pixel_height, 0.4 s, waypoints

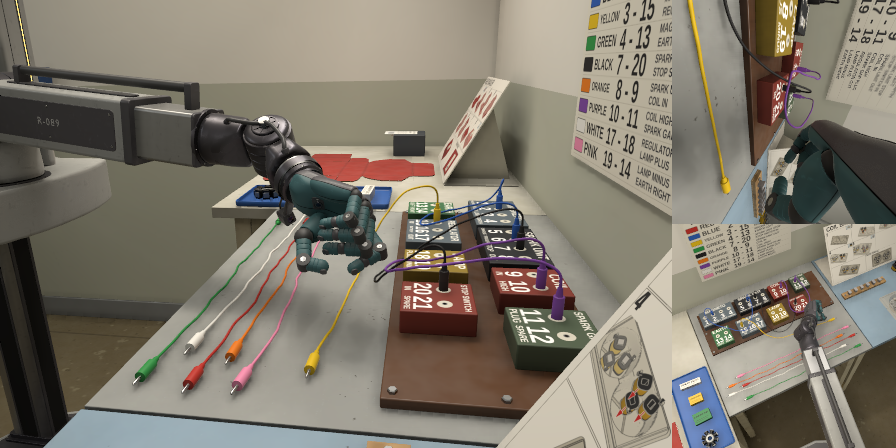R -4 225 525, -12 52 -84, 99 0 -14, 6, tips 18 30 104, 18 66 105, 6 36 86, -9 31 79, -18 32 70. Base. Camera 314, -1 30 95, 100 2 0

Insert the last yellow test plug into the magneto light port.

R310339035503503500501t500500499i500500500m500500499r500500500l500500501 B500500500
